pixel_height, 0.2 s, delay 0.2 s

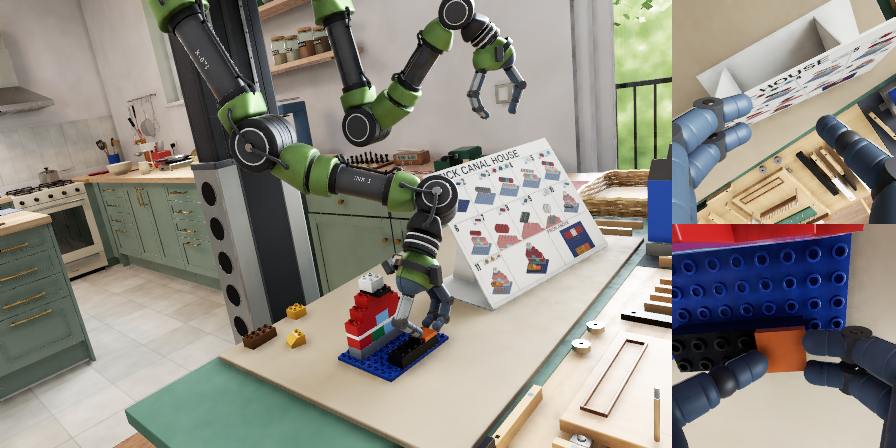R 86 427 776, -2 100 -3, 74 4 67, 21, tips 0 -19 128, 12 20 130, -12 20 130. L 354 92 1122, 0 100 0, 100 0 3, 46, tips 0 32 146, 12 -30 146, -12 -31 147. Base. Camera 467, -4 25 97, 99 17 0

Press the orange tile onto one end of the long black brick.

R424334039500500500498t500500501i500500500m500500500 L497108376t500500500i500500500m500500500 B500500500
